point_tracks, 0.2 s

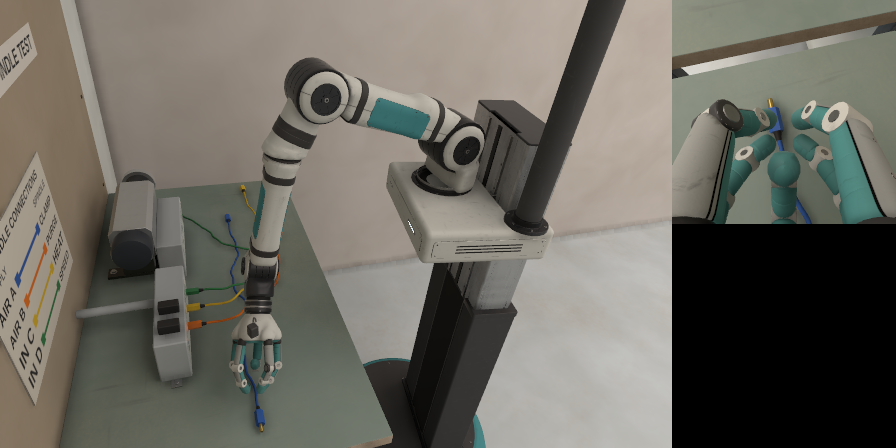R -174 342 961, -2 98 -18, -65 13 75, 25, tips 0 -24 147, 23 -7 147, 10 13 147, 12 -17 93, -15 -5 146. Base. Camera 904, 7 -83 -56
0: (256.2, 325.9, 0.983)
1: (259.1, 385.1, 0.945)
2: (248.1, 382.2, 0.978)
3: (0.000, -0.024, 0.147)
4: (0.023, -0.007, 0.147)
5: (0.010, 0.013, 0.147)
6: (0.012, -0.017, 0.093)
7: (-0.015, -0.005, 0.146)
base: (0.000, 0.000, 0.000)

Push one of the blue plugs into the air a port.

0: (256.2, 335.9, 0.983)
1: (263.1, 394.9, 0.947)
2: (250.7, 392.4, 0.979)
6: (0.012, -0.017, 0.094)
7: (-0.016, -0.005, 0.146)
